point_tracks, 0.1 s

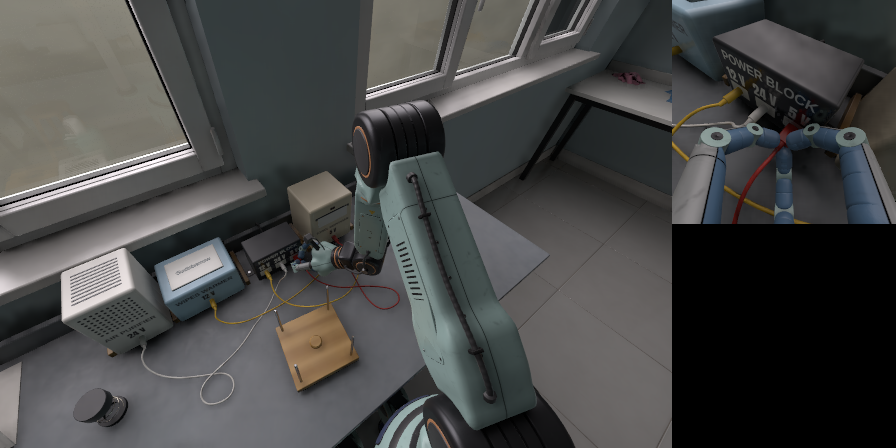R -112 109 827, -77 13 62, 56 -33 76, 10, tips 0 -14 132, 10 5 130, -12 7 133. Base. Camera 720, 0 -68 -74
0: (328.0, 257.4, 0.753)
1: (294.4, 261.6, 0.816)
2: (301.0, 257.2, 0.839)
3: (0.000, -0.014, 0.132)
4: (0.010, 0.005, 0.130)
5: (-0.012, 0.007, 0.133)
base: (0.000, 0.000, 0.000)

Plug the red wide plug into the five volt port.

0: (328.0, 257.4, 0.752)
1: (293.0, 262.5, 0.811)
2: (302.2, 256.4, 0.843)
3: (0.000, -0.018, 0.133)
4: (0.017, 0.010, 0.133)
5: (-0.017, 0.010, 0.132)
